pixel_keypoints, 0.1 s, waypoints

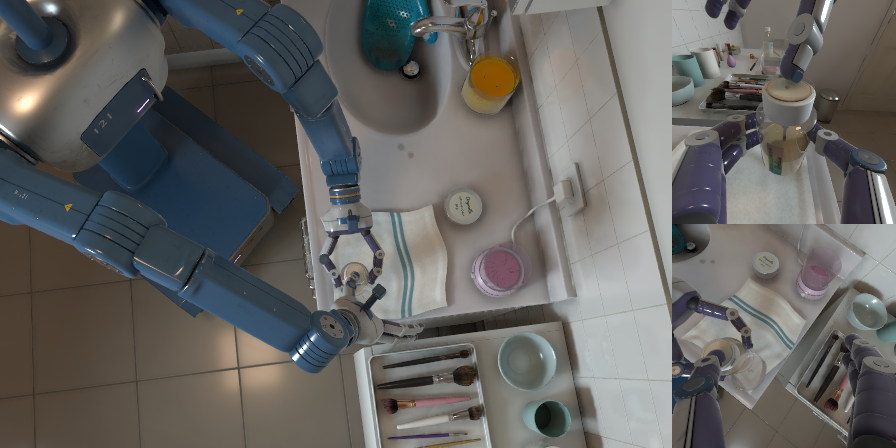R 86 145 1158, 48 -12 87, 71 63 -30, 126, tips 0 -75 145, 12 74 147, -12 74 147. L 37 103 1252, 12 98 14, -99 12 -3, 46, tips 0 33 146, 12 -30 146, -12 -31 146. Camera 1344, 0 -22 -98

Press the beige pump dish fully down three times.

R516643507518579507577661506t500500500i500500500m500500500 L510487500505580500531574500t500475493i500518495m500520495
